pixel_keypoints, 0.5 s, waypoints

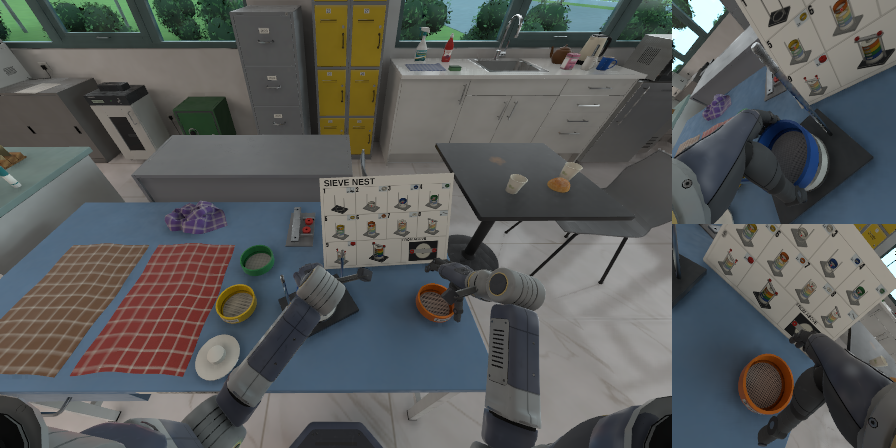R 290 190 675, 0 71 71, -21 -69 69, 96, tips 15 -28 114, 21 121 114, 4 122 115, -13 123 112, -29 119 91. L -48 186 671, 0 71 71, 30 67 -67, 96, tips 15 12 122, 21 -108 122, 4 -105 126, -13 -103 122, -28 -102 103. Base. Head 0 45. Camera 1494, 0 -71 -71

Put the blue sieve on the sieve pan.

R619564500615631500593575500t500501500i500500501m500500500r500500500l500500501 L479563505487628509477577500t499489502i499510503m501511501r500501500l500501501 B500499500 E500500
